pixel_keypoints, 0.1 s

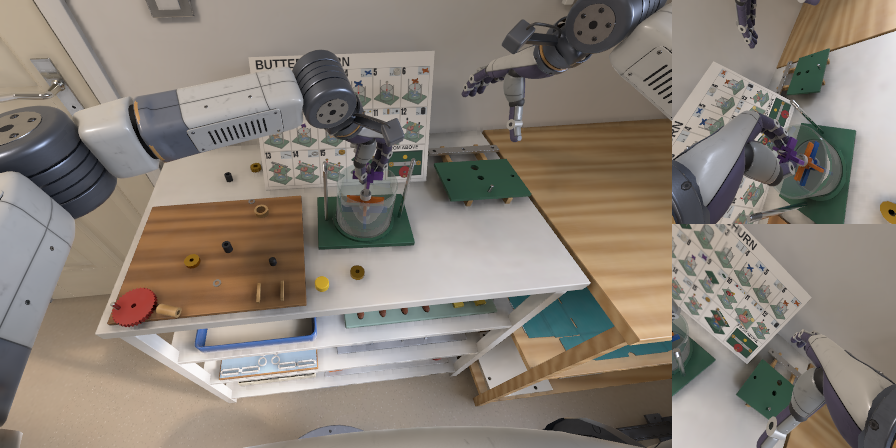R 286 -202 558, 0 64 77, -23 -75 62, 96, tips 15 -33 110, 21 126 111, 4 126 112, -12 126 109, -30 122 88. L 64 -100 575, 0 64 77, -67 57 -47, 24, tips 16 -29 124, 23 -69 126, 6 -69 125, -10 -42 58, -21 -41 52. Base. Head -6 51. Camera 535, 0 -64 -77

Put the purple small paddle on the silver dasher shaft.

R679236500667365500634317500i500500500m500501499r500500500l500500500 L537363547526446546535435533t501497499i500502499m500502499r500500501l500501501
